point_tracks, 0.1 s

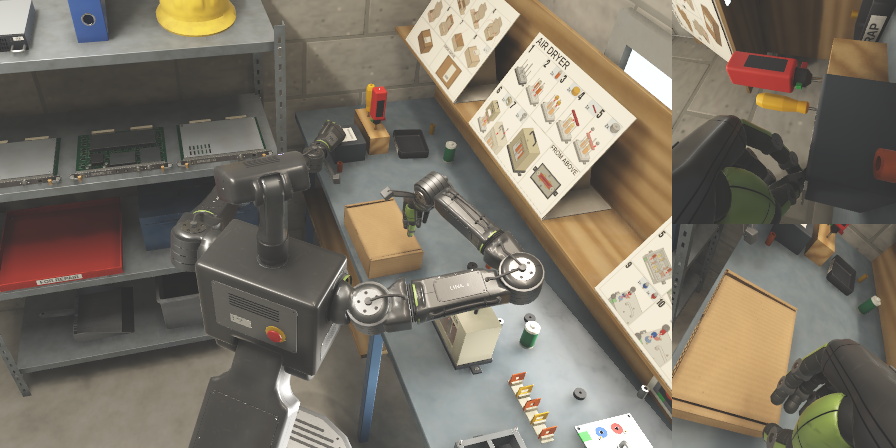R 194 11 1644, -4 80 60, -5 -60 80, 17, tips 15 31 124, 21 62 125, 4 63 125, -13 63 122, -27 65 109. L -18 -291 2082, -18 -20 96, -75 66 -1, 0, tips 18 -46 121, 28 -58 124, 1 -52 124, -12 -50 121, -27 -55 109. Base. Camera 2121, 4 -74 -67
0: (413.7, 189.5, 1.572)
1: (409.4, 231.5, 1.629)
2: (407.4, 223.1, 1.658)
3: (0.015, 0.031, 0.124)
4: (0.021, 0.062, 0.125)
5: (0.004, 0.063, 0.125)
6: (-0.013, 0.063, 0.122)
7: (-0.027, 0.065, 0.109)
10: (336.2, 138.4, 1.966)
11: (327.5, 138.0, 2.082)
12: (332.0, 134.1, 2.082)
13: (0.018, -0.046, 0.121)
14: (0.028, -0.058, 0.124)
15: (0.001, -0.052, 0.124)
16: (-0.012, -0.050, 0.121)
17: (-0.027, -0.055, 0.109)
base: (0.000, 0.000, 0.000)

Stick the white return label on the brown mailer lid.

0: (413.6, 189.5, 1.571)
1: (409.4, 231.5, 1.628)
2: (407.4, 223.0, 1.658)
6: (-0.013, 0.064, 0.121)
10: (335.8, 139.0, 1.965)
11: (327.1, 139.0, 2.081)
12: (331.6, 135.1, 2.081)
13: (0.019, -0.075, 0.103)
14: (0.020, -0.037, 0.114)
15: (0.005, -0.040, 0.117)
16: (-0.012, -0.052, 0.121)
